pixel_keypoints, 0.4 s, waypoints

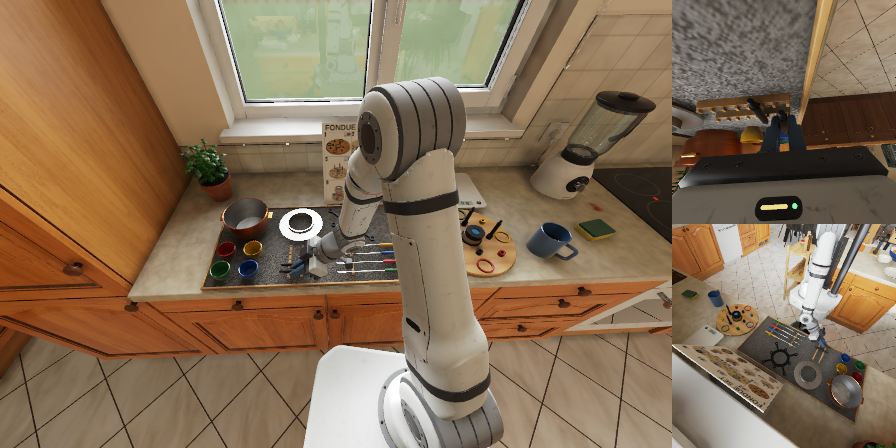R -125 140 734, -71 49 51, 4 75 -66, 11. Base. Camera 687, 0 -66 -75

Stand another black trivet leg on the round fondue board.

R502527463478552476478562485 B500500500
